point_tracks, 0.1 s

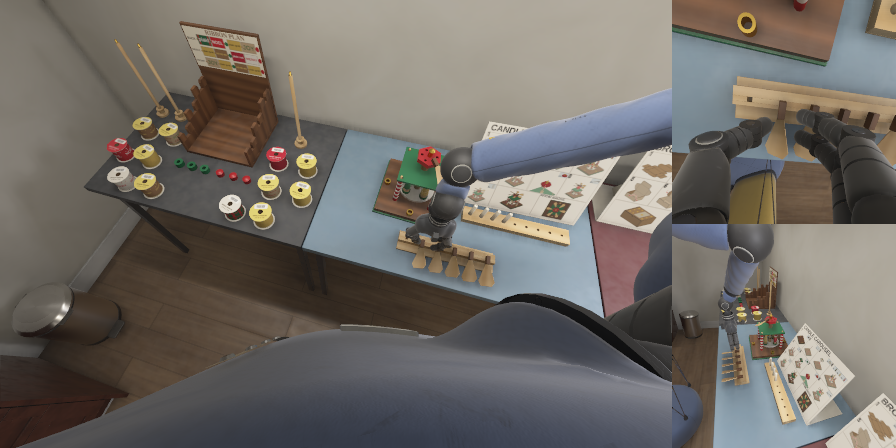R 298 57 937, 9 41 91, 98 15 -16, 30, tips 0 -27 177, 15 25 178, -15 25 178. Base. Camera 931, 0 -48 -88
0: (433.5, 225.6, 0.828)
1: (417.7, 239.1, 0.941)
2: (433.1, 241.4, 0.933)
3: (0.000, -0.027, 0.177)
4: (0.015, 0.025, 0.178)
5: (-0.015, 0.025, 0.178)
base: (0.000, 0.000, 0.000)

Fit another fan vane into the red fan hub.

0: (432.5, 228.0, 0.839)
1: (416.7, 241.0, 0.952)
2: (431.9, 243.5, 0.944)
3: (0.000, -0.026, 0.177)
